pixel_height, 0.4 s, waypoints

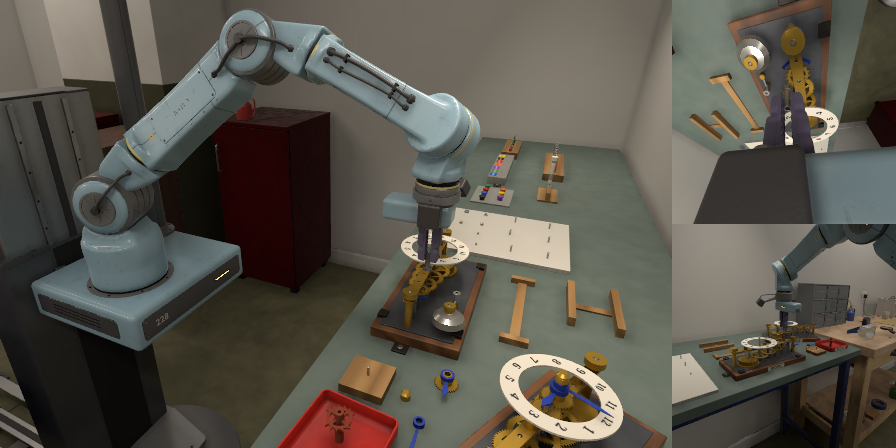R 149 321 603, 0 100 -1, -90 1 43, 7. Base. Camera 461, 0 41 91, 100 0 0

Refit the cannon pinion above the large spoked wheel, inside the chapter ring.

R439218155500500500493
